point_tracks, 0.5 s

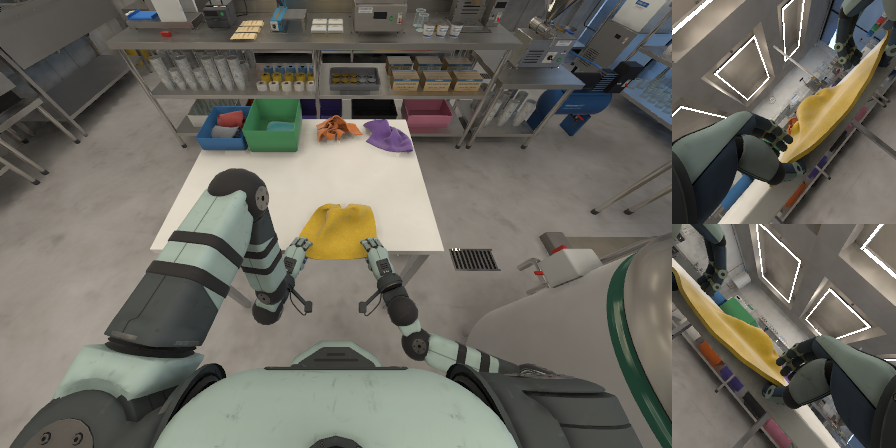R 87 76 668, -23 -25 94, -19 -94 -30, 28, tips 13 19 105, 18 62 106, 3 55 106, -10 57 102. L -86 78 669, 23 -19 95, -22 95 24, 28, tips 13 -17 105, 18 -58 106, 3 -57 105, -11 -56 103. Base. Head 0 56. Camera 1410, 0 -56 -83
0: (381.6, 266.1, 0.555)
1: (365.5, 255.7, 0.675)
2: (363.2, 241.3, 0.661)
3: (0.013, 0.019, 0.105)
4: (0.018, 0.062, 0.106)
5: (0.003, 0.055, 0.106)
6: (-0.010, 0.057, 0.102)
10: (289.1, 263.8, 0.555)
11: (304.8, 256.5, 0.675)
12: (307.8, 241.9, 0.664)
13: (0.013, -0.017, 0.105)
14: (0.018, -0.058, 0.106)
15: (0.003, -0.057, 0.105)
16: (-0.011, -0.056, 0.103)
base: (0.000, 0.000, 0.000)
head: (0.000, 0.978)

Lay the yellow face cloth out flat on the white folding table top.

0: (382.5, 267.0, 0.552)
1: (365.6, 253.6, 0.668)
2: (364.2, 244.9, 0.660)
3: (0.013, 0.027, 0.105)
4: (0.018, 0.049, 0.106)
5: (0.003, 0.044, 0.106)
6: (-0.010, 0.047, 0.102)
10: (288.5, 264.1, 0.550)
11: (304.6, 254.4, 0.668)
12: (306.6, 245.4, 0.662)
13: (0.013, -0.027, 0.105)
14: (0.018, -0.046, 0.106)
15: (0.003, -0.047, 0.105)
16: (-0.011, -0.045, 0.103)
